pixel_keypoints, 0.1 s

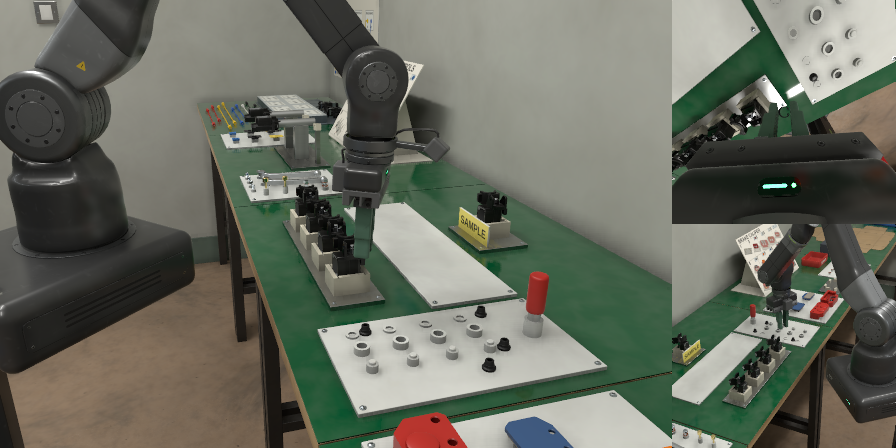R 38 30 789, -5 94 34, -20 33 -92, 16. Base. Camera 406, 0 -94 -35

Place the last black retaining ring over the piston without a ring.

R527386553520502548522514554 B500500500
